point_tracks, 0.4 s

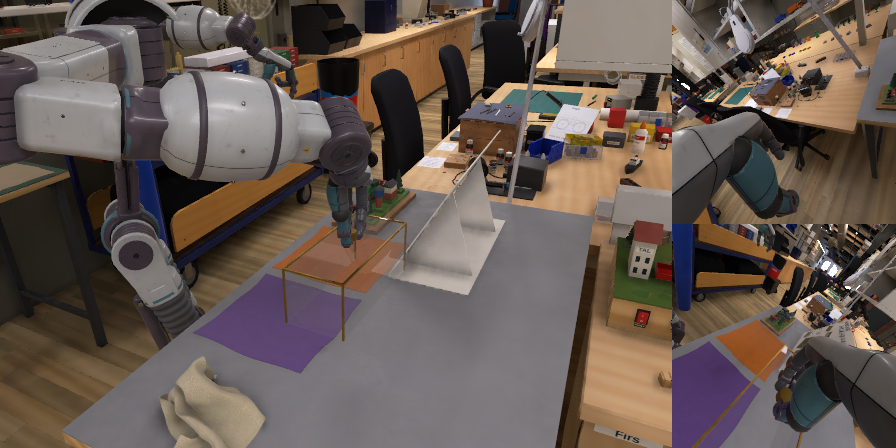R 25 16 963, 3 90 43, 30 -42 86, 15, tips 22 38 153, 33 74 155, 8 74 154. L -194 -459 1830, 3 90 44, -90 22 -38, 35, tips 21 -20 153, 21 -96 155, 9 -54 93. Base. Camera 1506, -3 -90 -44
0: (347.0, 170.8, 0.911)
1: (345.9, 235.7, 0.948)
2: (351.1, 227.5, 0.978)
3: (0.022, 0.038, 0.153)
4: (0.033, 0.074, 0.155)
5: (0.008, 0.074, 0.154)
10: (277.7, 58.7, 1.778)
11: (273.0, 94.7, 1.820)
12: (287.6, 92.9, 1.841)
13: (0.021, -0.020, 0.153)
14: (0.021, -0.096, 0.155)
15: (0.009, -0.054, 0.093)
base: (0.000, 0.000, 0.000)

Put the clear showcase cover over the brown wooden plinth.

0: (332.2, 151.0, 0.944)
1: (332.6, 212.8, 0.987)
2: (335.8, 208.5, 1.005)
3: (0.024, 0.060, 0.146)
4: (0.031, 0.062, 0.150)
5: (0.008, 0.064, 0.150)
10: (277.6, 58.6, 1.778)
11: (273.0, 94.6, 1.820)
12: (287.5, 92.7, 1.841)
14: (0.022, -0.096, 0.155)
15: (0.009, -0.055, 0.092)
